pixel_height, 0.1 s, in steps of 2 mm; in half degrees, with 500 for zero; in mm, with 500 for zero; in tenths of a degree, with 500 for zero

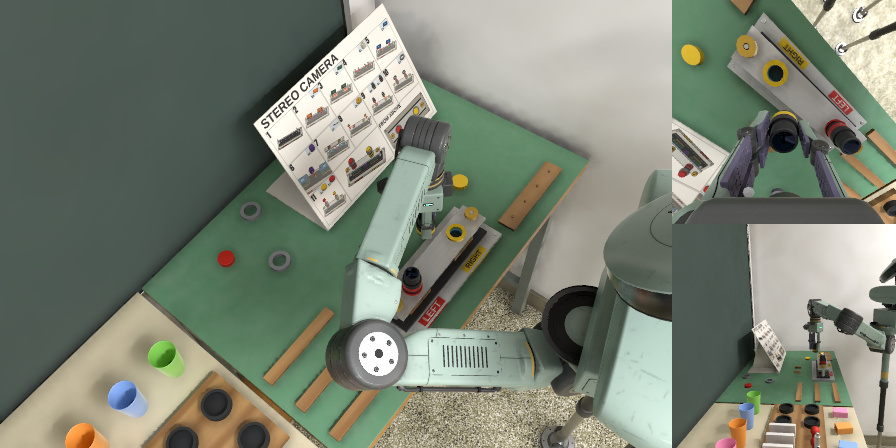R 54 1044 660, 0 100 0, 3 0 -100, 35. Base. Camera 2007, -10 84 54, 99 11 0

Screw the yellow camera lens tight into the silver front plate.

R447215481501475499491 B500500500
